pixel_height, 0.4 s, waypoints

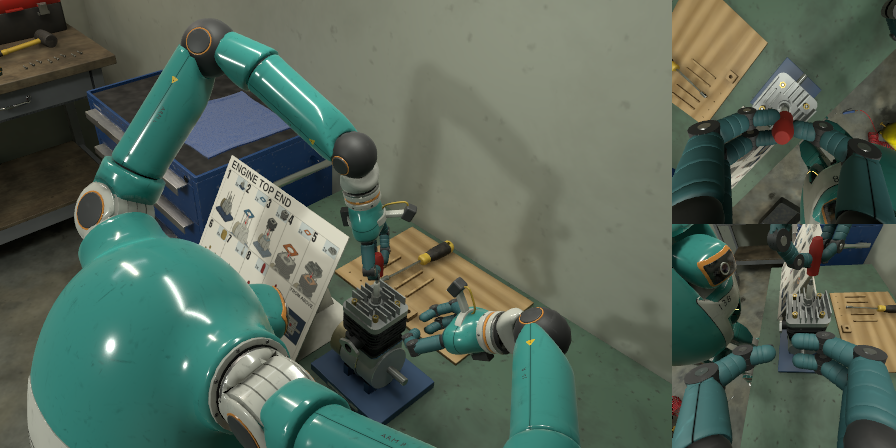R 134 729 696, -59 56 58, 71 1 70, 16, tips 0 -17 129, 12 16 130, -12 16 131. L 76 715 827, 20 98 -1, -18 3 -98, 9, tips 0 15 129, 12 -12 131, -12 -11 130. Base. Camera 1017, 0 60 80, 100 0 0

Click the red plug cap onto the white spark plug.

R417327288500500500501t500499500i500500500m500500500 L376270295503500504491t500487493i500512494m500513492 B500500500
